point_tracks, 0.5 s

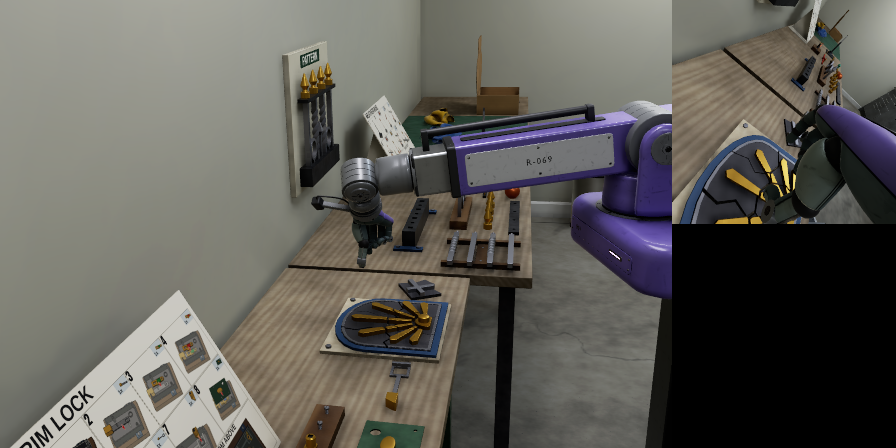R 62 73 1533, 4 95 32, 24 -31 92, 35, tips 15 10 113, 15 85 114, 6 36 87, -8 32 79, -18 32 70. Base. Camera 716, -4 -95 -32
0: (363.5, 202.9, 1.496)
1: (362.1, 262.6, 1.508)
2: (367.5, 253.1, 1.559)
3: (0.015, 0.010, 0.113)
4: (0.015, 0.085, 0.114)
5: (0.006, 0.036, 0.087)
6: (-0.008, 0.032, 0.079)
7: (-0.018, 0.032, 0.070)
base: (0.000, 0.000, 0.000)

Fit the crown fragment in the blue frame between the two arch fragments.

done
